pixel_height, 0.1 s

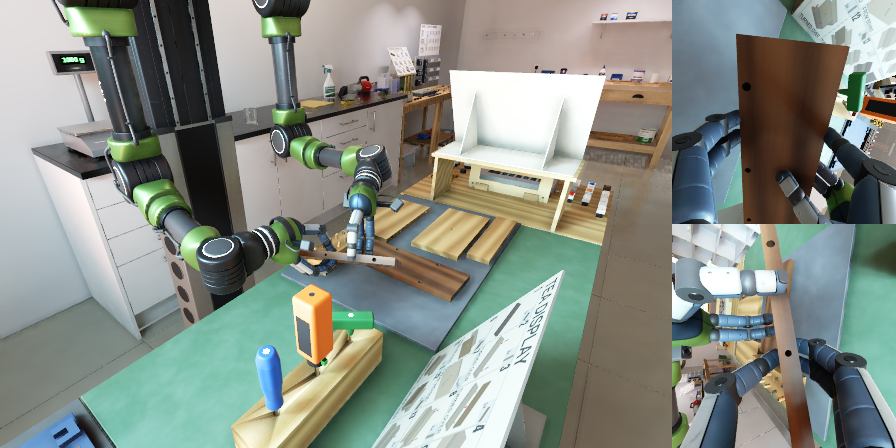R -19 400 631, 72 55 43, -22 76 -61, 8, tips 0 -10 144, 12 15 146, -12 16 146. L 41 399 624, -12 81 -58, -28 -59 -76, 84, tips 0 50 146, 12 -51 147, -12 -51 147. Base. Camera 534, -1 46 89, 100 1 0

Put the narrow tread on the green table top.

R328253134500500500492t500517491i500480490m500481491 L357254135500500500484t500456488i500539493m500539494 B500500500
